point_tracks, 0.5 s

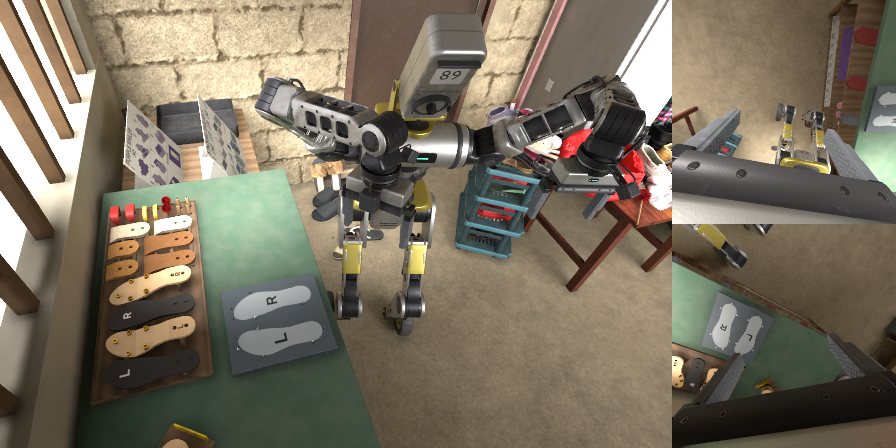R 77 11 793, 0 75 67, 85 35 -39, 110. L 460 -24 834, -7 69 72, -100 -2 -7, 110. Base. Camera 1787, 6 -69 -72
0: (378.7, 178.2, 0.713)
1: (345.7, 217.2, 0.819)
2: (405.1, 240.9, 0.768)
10: (590.3, 165.0, 0.747)
11: (529.3, 210.7, 0.829)
12: (590.1, 211.9, 0.838)
base: (0.000, 0.000, 0.000)

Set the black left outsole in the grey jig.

0: (346.4, 217.9, 0.700)
1: (336.9, 248.5, 0.821)
2: (358.6, 293.4, 0.721)
